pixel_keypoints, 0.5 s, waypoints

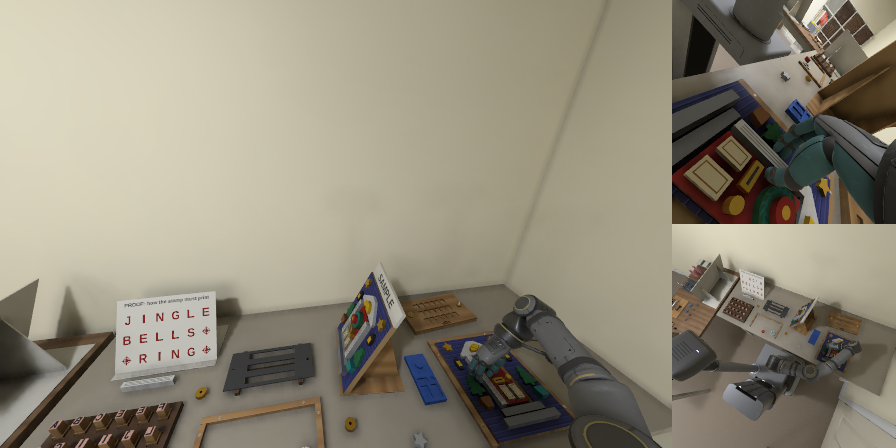R 396 406 602, 4 92 39, -98 10 -15, 21, tips 13 21 104, 21 54 105, 6 55 106. Base. Camera 642, 0 -92 -39

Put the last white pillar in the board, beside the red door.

R663656467658703471642708468t501500500i499503500m500502499 B500500500
